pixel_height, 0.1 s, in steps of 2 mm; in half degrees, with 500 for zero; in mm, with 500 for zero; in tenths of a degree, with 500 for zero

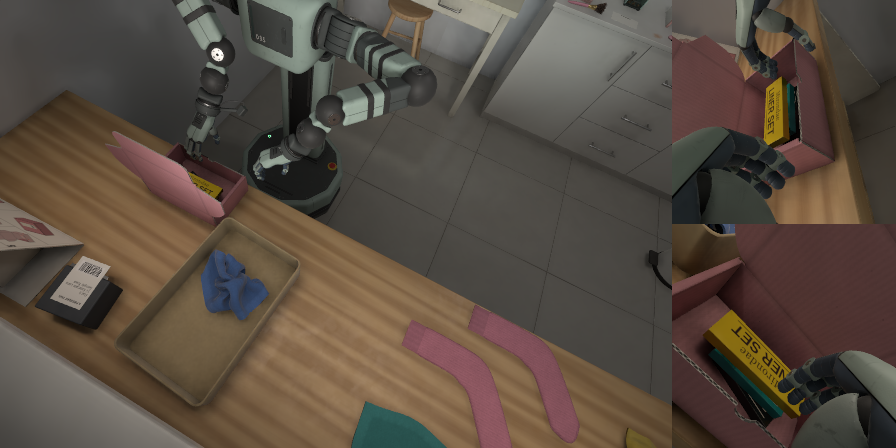R -283 820 635, 0 100 1, -53 1 -85, 63, tips 12 2 104, 18 77 105, 3 77 105, -10 77 103. L -87 798 558, 0 100 0, 100 0 5, 44, tips 12 -11 104, 18 -67 105, 3 -67 105, -10 -68 102. Base. Camera 1664, 10 89 45, 99 -11 0

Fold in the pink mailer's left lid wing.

R205150423500487500490t500506500i500492500m500494500r500495500 L270175433498497515492t500495500i500505500m500505500r500505500 B500500500
